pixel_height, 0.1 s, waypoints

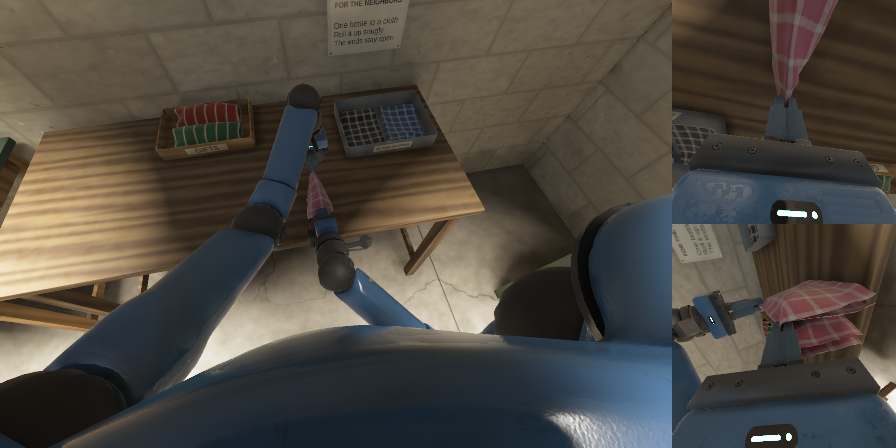R -37 613 364, -17 44 88, 12 90 -43, 3. L -73 624 537, 0 100 -1, -98 0 -19, 4. Base. Camera 769, 0 88 48, 100 0 0

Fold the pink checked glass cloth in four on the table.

R322213157500500501499 L311166147501500500497 B498500500
